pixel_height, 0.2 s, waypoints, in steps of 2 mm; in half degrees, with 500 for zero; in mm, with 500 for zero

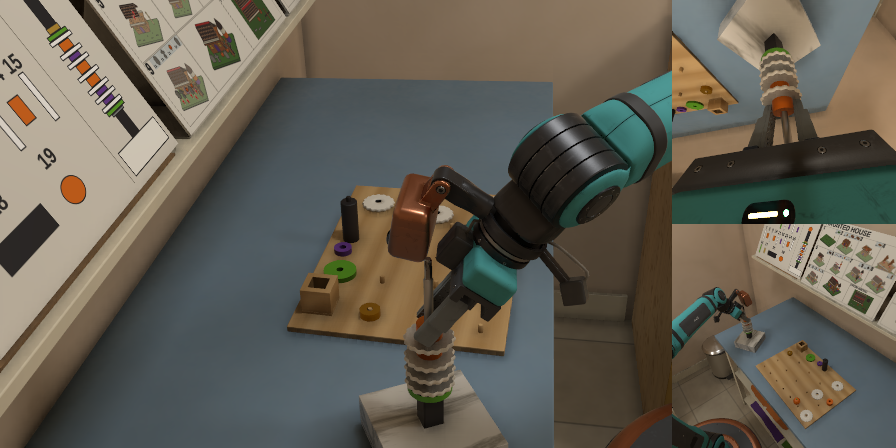R 60 561 709, -57 82 9, -16 -1 -99, 26. Camera 1564, -4 52 85, 100 7 0

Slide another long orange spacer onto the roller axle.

R428322501500500500515
